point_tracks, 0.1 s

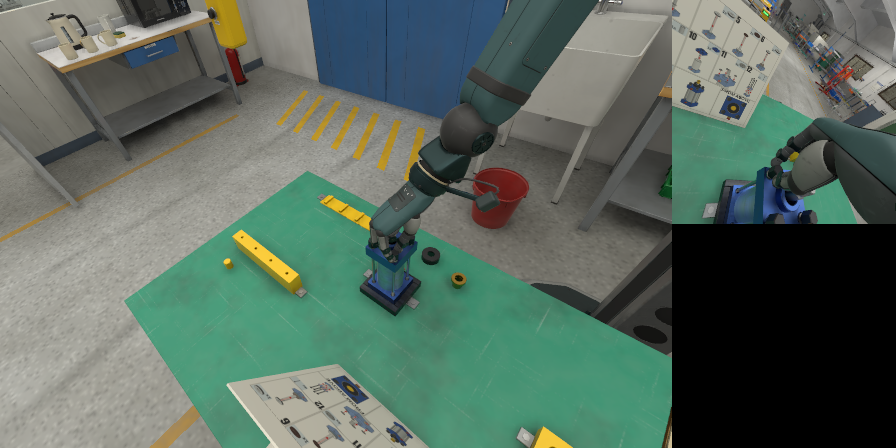R 105 50 576, 11 68 72, -95 27 -12, 0, tips 9 37 125, 23 55 126, 7 44 71. Base. Camera 645, -11 -68 -72
0: (394.9, 202.3, 0.489)
1: (398.1, 249.0, 0.577)
2: (387.8, 252.2, 0.575)
3: (0.009, 0.037, 0.125)
4: (0.023, 0.055, 0.126)
5: (0.007, 0.044, 0.071)
base: (0.000, 0.000, 0.000)

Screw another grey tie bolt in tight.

0: (395.1, 202.7, 0.490)
1: (398.3, 249.2, 0.578)
2: (388.0, 252.3, 0.575)
3: (0.020, 0.050, 0.119)
4: (0.019, 0.041, 0.119)
5: (0.007, 0.044, 0.070)
